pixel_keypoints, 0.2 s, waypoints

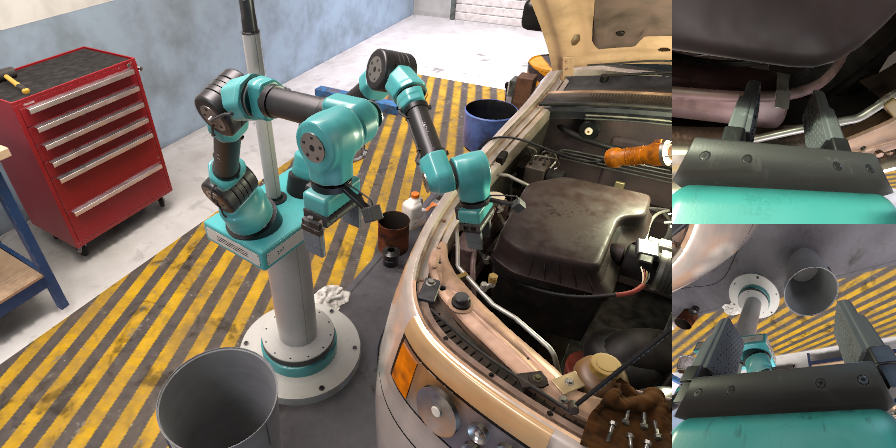R -3 16 897, 5 80 60, -63 49 -60, 94. L 359 36 1248, 24 85 47, -55 52 -66, 46. Camera 1802, -4 -80 -60

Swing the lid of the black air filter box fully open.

L640460497639533498649512498
